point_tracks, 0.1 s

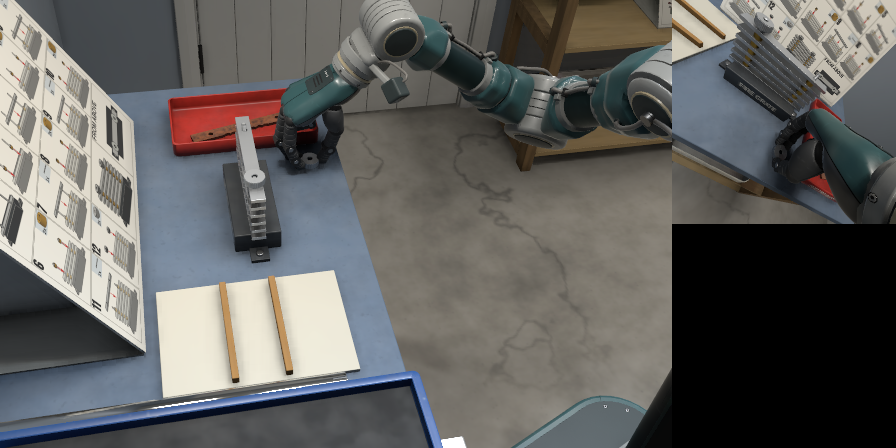R -38 -95 1162, -5 70 72, -98 12 -18, 17, tips 15 29 124, 23 61 126, 6 61 126, -10 40 60, -21 40 54. Camera 782, 5 -70 -72
0: (310.9, 86.3, 1.076)
1: (321.1, 154.2, 1.165)
2: (295.6, 156.8, 1.159)
3: (0.015, 0.029, 0.124)
4: (0.023, 0.061, 0.126)
5: (0.006, 0.061, 0.126)
6: (-0.010, 0.040, 0.060)
7: (-0.021, 0.040, 0.054)

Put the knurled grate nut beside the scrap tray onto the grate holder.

0: (310.8, 85.9, 1.076)
1: (315.8, 154.4, 1.163)
2: (300.8, 155.9, 1.160)
3: (0.016, 0.047, 0.119)
4: (0.022, 0.052, 0.123)
5: (0.006, 0.052, 0.122)
6: (-0.010, 0.041, 0.057)
7: (-0.021, 0.040, 0.053)
